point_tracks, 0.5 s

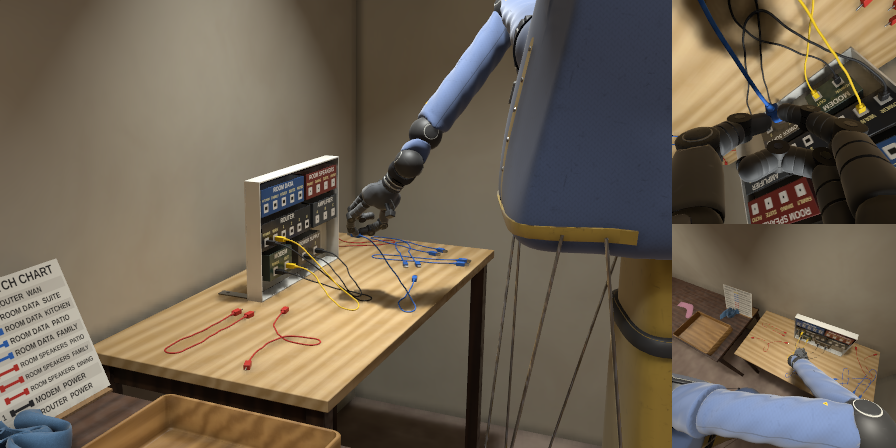R 54 13 2349, -53 66 54, -83 -27 -49, 0, tips 0 -26 171, 15 2 170, -15 -25 119. Base. Camera 1573, 0 -97 -23
0: (377.8, 199.1, 2.285)
1: (356.9, 228.7, 2.354)
2: (351.1, 226.8, 2.344)
3: (0.000, -0.026, 0.171)
4: (0.015, 0.002, 0.170)
5: (-0.015, -0.025, 0.119)
base: (0.000, 0.000, 0.000)

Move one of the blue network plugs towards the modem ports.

0: (338.0, 186.5, 2.285)
1: (314.1, 217.5, 2.339)
2: (309.1, 216.0, 2.325)
3: (0.000, -0.016, 0.167)
4: (0.015, -0.015, 0.160)
